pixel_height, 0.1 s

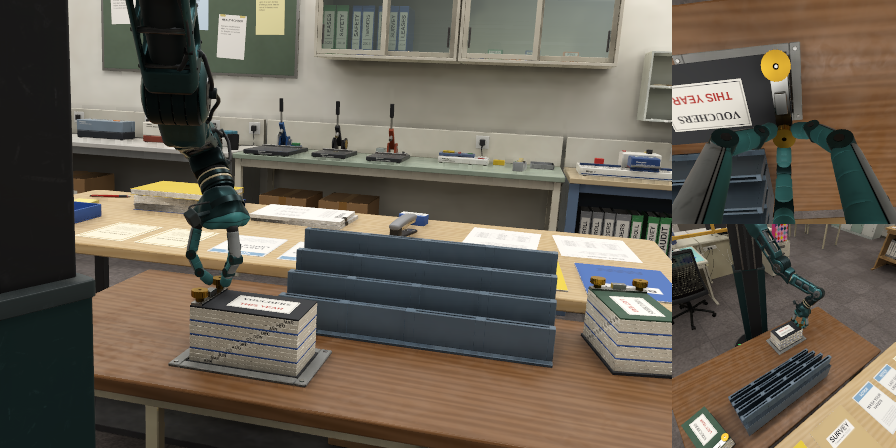R -190 332 1174, 1 100 0, -64 0 77, 20, tips 0 -18 152, 16 9 152, -17 10 151. Base. Camera 461, 1 19 98, 100 -4 0

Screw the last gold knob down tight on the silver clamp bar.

R220275129499556501485t500515492i481489489m517489490 B500500500
